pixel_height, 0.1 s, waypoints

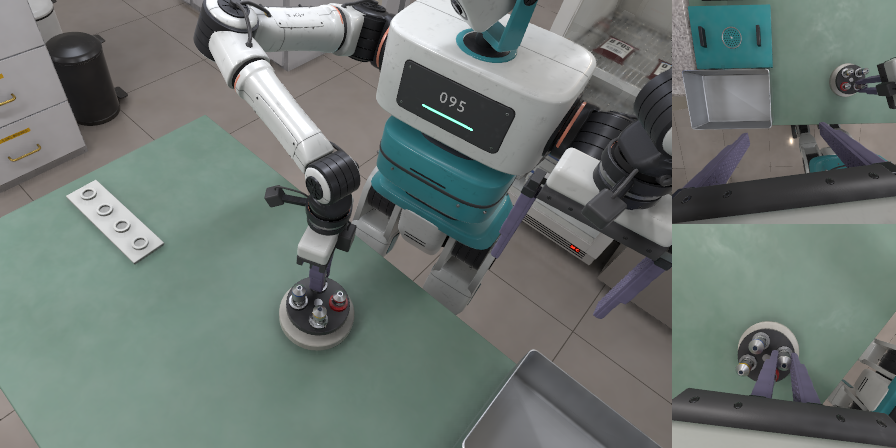R 45 745 471, 0 100 0, 34 0 94, 22. L 321 491 332, 0 100 0, -81 0 59, 128. Base. Camera 824, 8 78 62, 100 -10 0

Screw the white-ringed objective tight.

R318276079500553501478 L549274333 B500500500
